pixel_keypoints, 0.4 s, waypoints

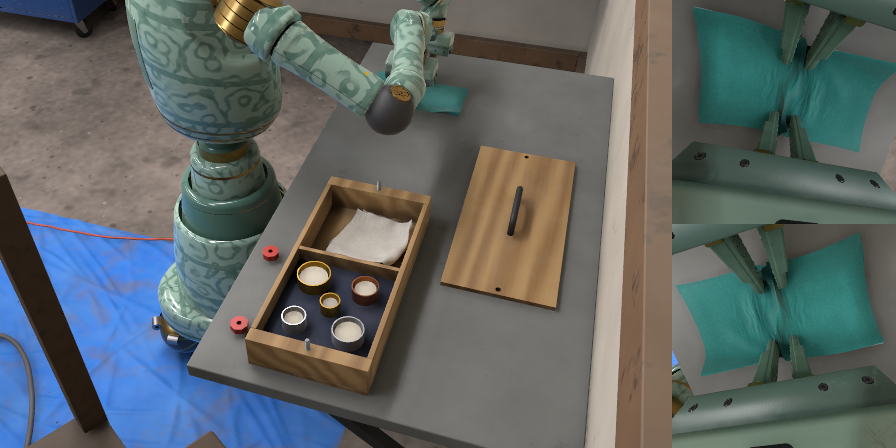R 179 -296 1693, 10 55 83, 93 25 -28, 17. L 211 -350 1750, -8 87 49, -93 -24 28, 16. Base. Camera 952, -1 -73 -68

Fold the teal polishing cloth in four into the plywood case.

R574257501569311501581314502 L592214502580285501590289503 B500500500
